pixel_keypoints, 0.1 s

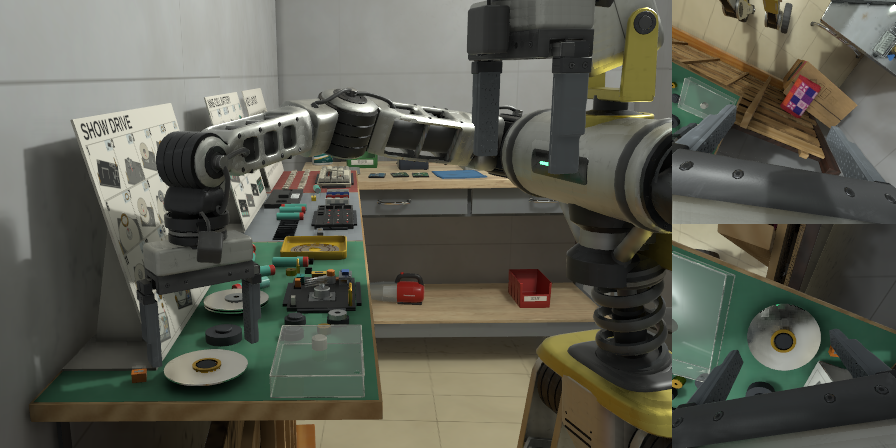R -150 135 765, 2 98 22, -84 13 -53, 106. L 154 -62 557, 1 98 22, 27 21 -94, 110. Base. Camera 1348, -2 -98 -22

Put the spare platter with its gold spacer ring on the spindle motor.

R363543505419675505316713505 L689162500 B500500500
